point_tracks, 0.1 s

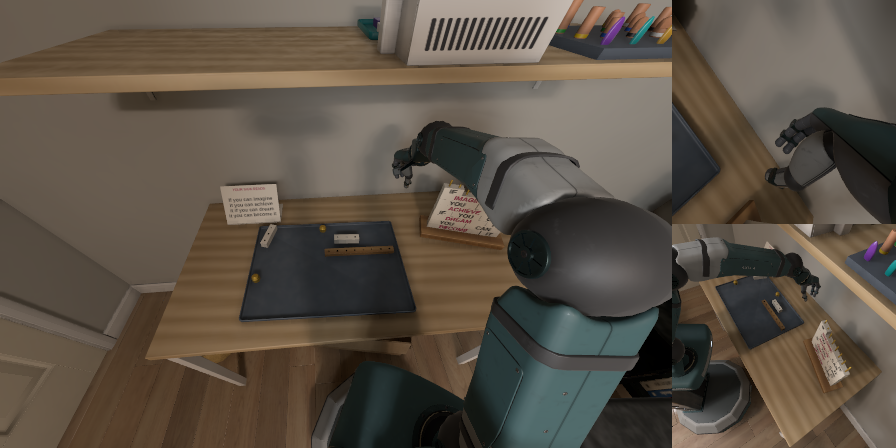R 214 -143 716, 19 58 80, -23 -76 61, 34, tips 15 22 124, 24 72 125, 6 71 125. Base. Head 26 49. Camera 1437, 0 -66 -75
0: (404.0, 146.3, 0.620)
1: (405.4, 183.7, 0.699)
2: (398.5, 172.9, 0.732)
3: (0.015, 0.022, 0.124)
4: (0.024, 0.072, 0.125)
5: (0.006, 0.071, 0.125)
base: (0.000, 0.000, 0.000)
head: (0.445, 0.848)

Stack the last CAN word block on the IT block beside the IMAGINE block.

0: (382.7, 153.4, 0.633)
1: (388.1, 187.9, 0.715)
2: (380.1, 177.4, 0.746)
